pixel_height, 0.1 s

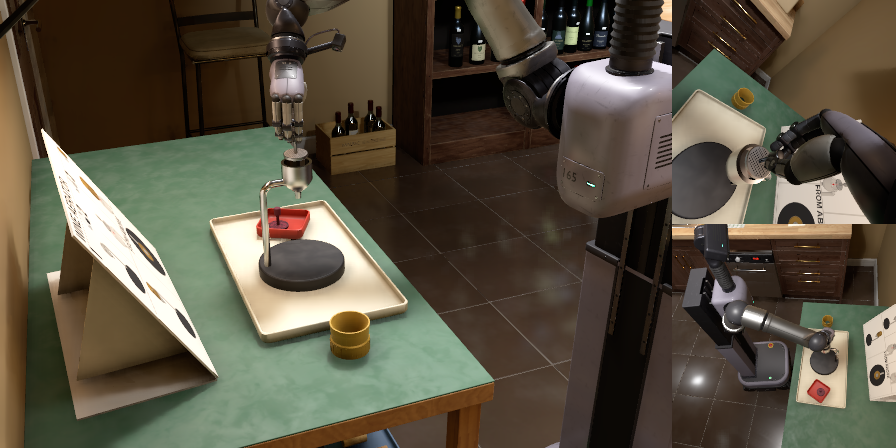R -75 411 1141, 0 100 0, -3 0 -100, 7, tips 13 30 104, 18 49 105, 4 48 106, -10 44 102. Base. Camera 666, -1 45 89, 100 3 0

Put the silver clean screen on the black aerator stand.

R295133255503500500493t500505499i500497499m500498499r500500500 B500500500
